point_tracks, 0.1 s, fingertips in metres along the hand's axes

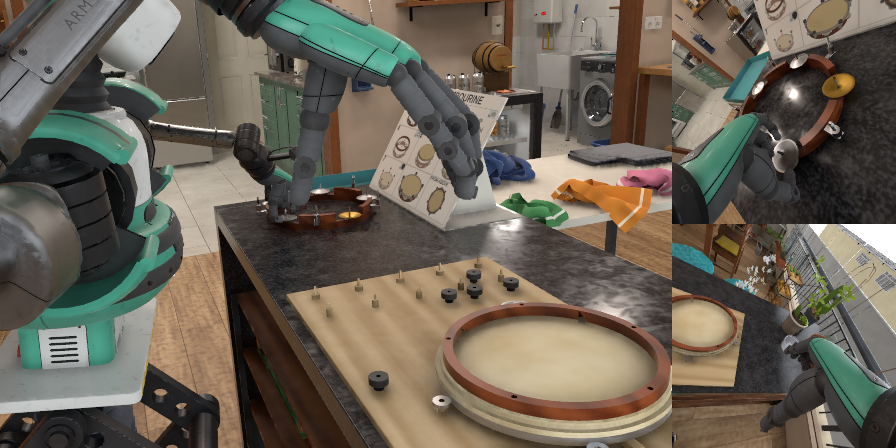R 31 -30 471, 11 95 29, 99 -7 -13, 96, tips 15 -12 123, 21 106 124, 4 106 125, -13 107 122, -28 104 102. L -112 -11 1463, 7 95 30, -39 30 -87, 31, tips 16 -15 108, 17 -79 108, 6 -44 68, -10 -41 59, -22 -40 54. Base. Camera 444, -6 -95 -30
0: (362.0, 7.5, 0.436)
1: (299.2, 188.1, 0.479)
2: (459.7, 175.1, 0.463)
3 thumb: (0.015, -0.012, 0.123)
4 index: (0.021, 0.106, 0.124)
5 middle: (0.004, 0.106, 0.125)
6 ring: (-0.013, 0.107, 0.122)
7 little: (-0.028, 0.104, 0.102)
10: (280.0, 165.9, 1.427)
11: (279.6, 221.7, 1.441)
12: (290.0, 214.9, 1.486)
13 thumb: (0.016, -0.015, 0.108)
14 index: (0.017, -0.079, 0.108)
15 middle: (0.006, -0.044, 0.068)
16 ring: (-0.010, -0.041, 0.059)
17 little: (-0.022, -0.040, 0.054)
base: (0.000, 0.000, 0.000)

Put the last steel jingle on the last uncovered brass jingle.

0: (362.1, 7.5, 0.436)
1: (299.3, 188.1, 0.479)
2: (459.8, 175.1, 0.463)
13 thumb: (0.017, -0.015, 0.108)
14 index: (0.016, -0.079, 0.108)
15 middle: (0.006, -0.044, 0.074)
16 ring: (-0.010, -0.041, 0.063)
17 little: (-0.021, -0.038, 0.057)
